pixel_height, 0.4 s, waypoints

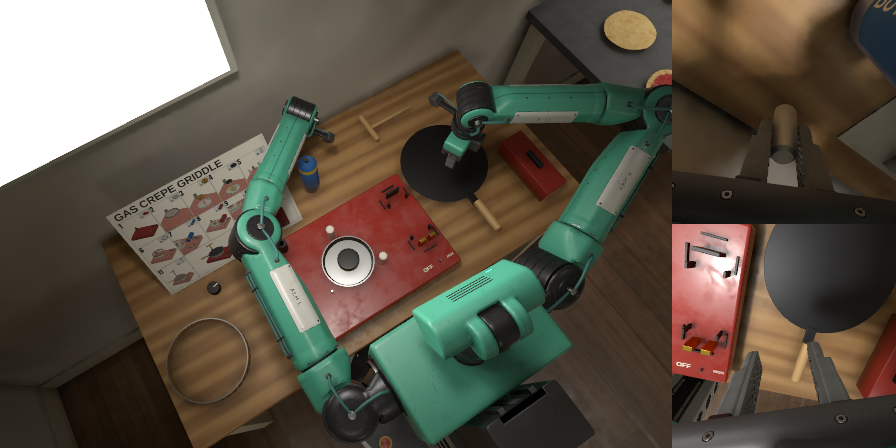R 252 1028 572, 0 100 0, 55 -1 83, 42. L -175 1219 717, -21 97 11, -47 0 -88, 21. Base. Camera 1280, -4 93 36, 100 4 0

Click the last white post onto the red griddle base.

R455154252 L289133190500483500479 B500500500
